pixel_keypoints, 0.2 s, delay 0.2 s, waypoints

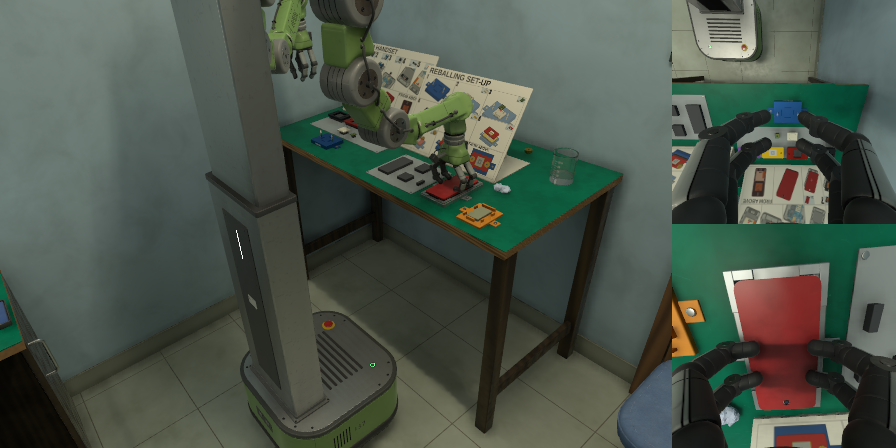R 357 -116 1540, 9 83 55, -57 -41 71, 45, tips 18 -31 130, 18 31 129, -18 31 130, -18 -32 129. L -114 -516 1734, 9 84 54, -60 -39 70, 29, tips 18 23 146, 18 -23 146, -18 -22 146, -18 23 146. Base. Camera 1585, -8 -84 -54

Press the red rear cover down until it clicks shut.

R615391498624452490602436504t500484516i500521520m500520519r500482520 L463223501463274503471279498t500501500i500500500m500501500r500500500 B501500500
